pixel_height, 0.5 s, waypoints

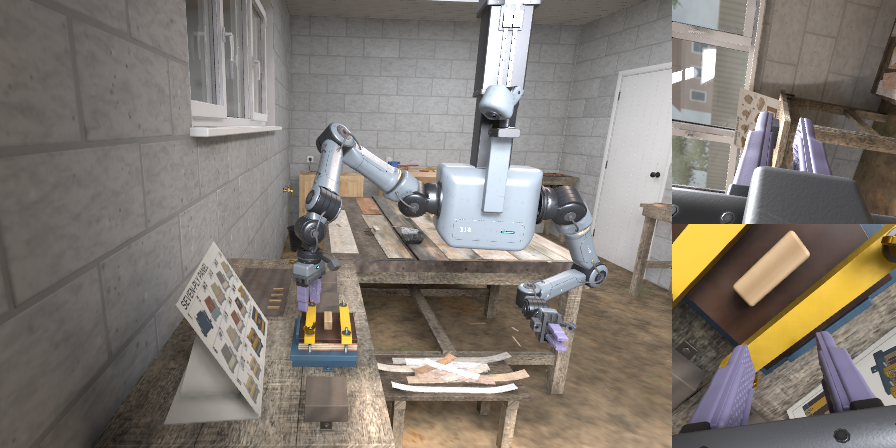R -62 478 1026, 0 100 0, -47 0 -88, 52. L 649 577 1016, -13 1 -99, -1 100 1, 20. Base. Camera 597, 1 24 97, 100 -3 0

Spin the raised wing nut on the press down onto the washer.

R298295119 L559341019 B500500500
